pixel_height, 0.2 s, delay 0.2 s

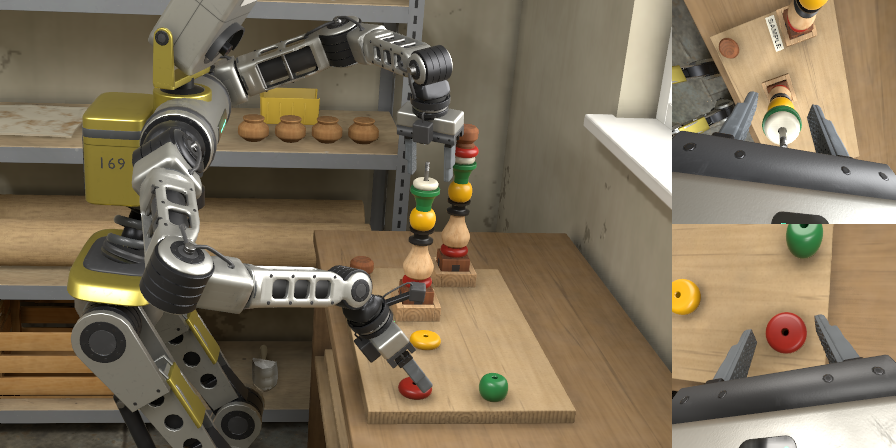R 170 854 1496, 57 80 21, 35 0 -94, 71. L 204 620 1826, 9 98 19, 89 0 -45, 60. Base. Camera 921, 2 37 93, 100 -5 0

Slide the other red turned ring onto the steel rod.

R412370067500500500500 L412150307500491486500 B500500500
